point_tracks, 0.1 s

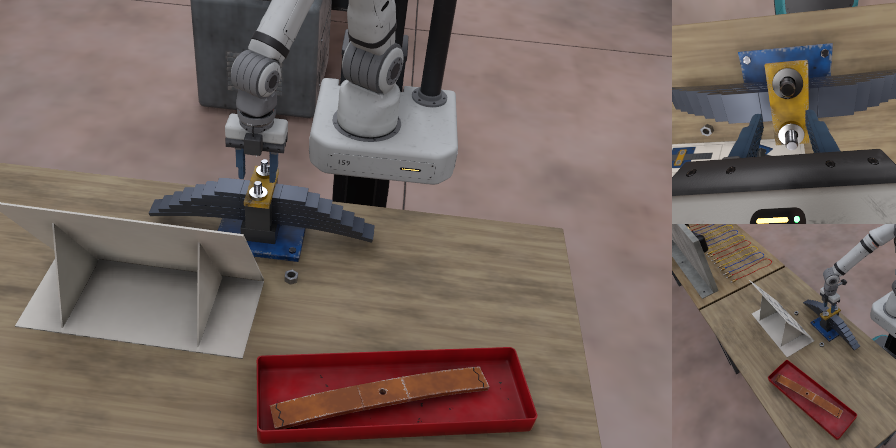R -155 -100 1434, -6 74 67, 99 12 -4, 50. Base. Camera 1059, 6 -74 -67
0: (255.7, 121.9, 1.354)
1: (238.8, 170.4, 1.436)
2: (274.0, 174.5, 1.433)
base: (0.000, 0.000, 0.000)

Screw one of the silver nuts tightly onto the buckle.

0: (239.5, 110.8, 1.326)
1: (225.5, 161.1, 1.409)
2: (257.0, 164.8, 1.406)
